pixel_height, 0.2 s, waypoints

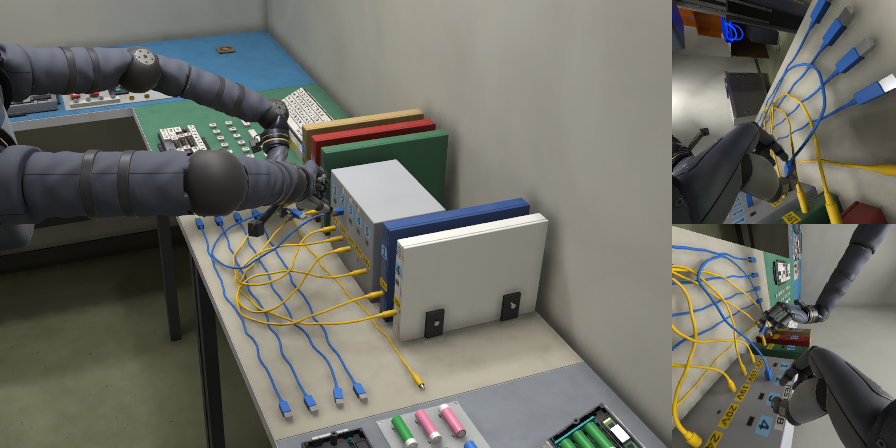R -11 807 1455, 65 66 37, -45 -6 89, 8, tips 15 30 125, 15 64 126, 6 43 74, -10 41 66, -22 39 59. L -85 912 1624, 62 70 -34, 61 -17 77, 10, tips 15 -29 124, 15 -65 125, 6 -43 74, -10 -40 66, -21 -39 59. Base. Camera 983, 0 50 86, 100 -1 0

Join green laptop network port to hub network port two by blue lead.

R326205177500500499501t500500500i500500500m500500500r500500500l500499499 L293210070500500500499t500500500i500500500m500500500r500500500l500500499 B500500500
